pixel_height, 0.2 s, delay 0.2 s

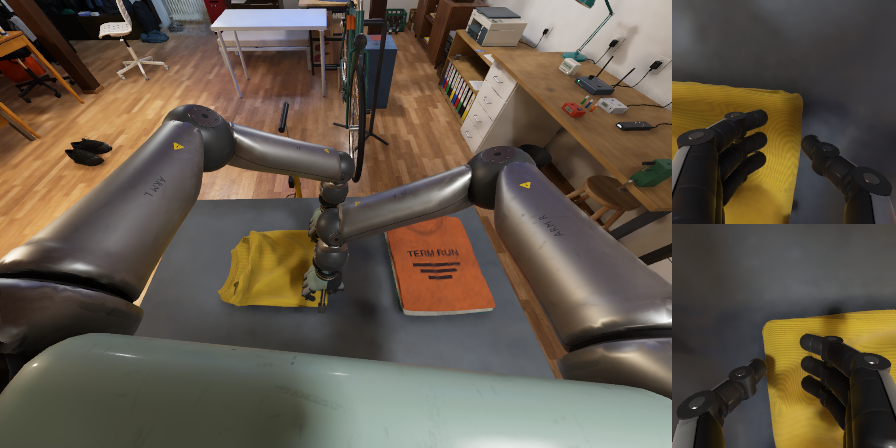R -43 677 229, -14 99 -2, -99 -14 0, 32, tips 0 -25 145, 23 24 146, 0 24 147, -23 23 147. L -38 673 421, -14 99 0, 99 14 -2, 31, tips 0 25 145, 23 -24 147, 0 -24 147, -23 -24 147. Base. Head 5 55. Camera 736, 0 82 57, 100 0 0

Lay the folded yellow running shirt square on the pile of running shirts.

R322292040500500503501t500500500i500500500m500500500r500500500 L324237043501500503501t500500500i500501500m500501500r500500500 B500500500
